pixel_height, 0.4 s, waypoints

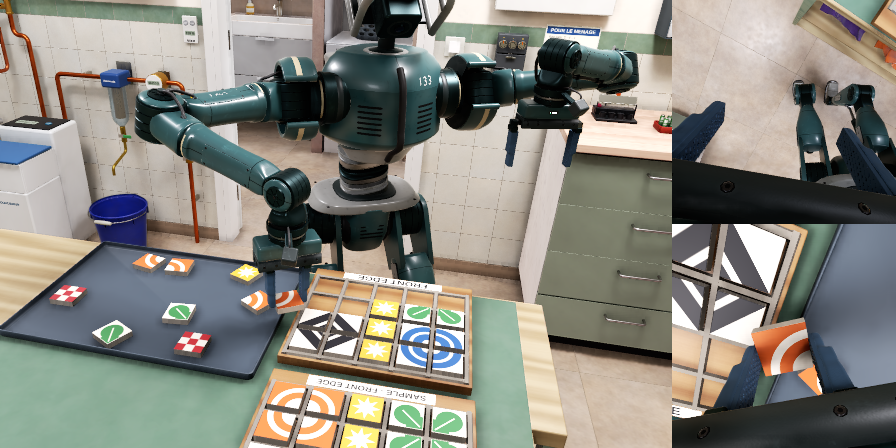R -70 576 827, -1 100 0, -94 -1 -35, 47. L 428 396 1079, 0 100 0, -100 0 -5, 110. Base. Camera 640, 1 46 89, 100 -3 0

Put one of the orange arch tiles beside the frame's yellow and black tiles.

R341290062499553499491 L537159245 B500500500
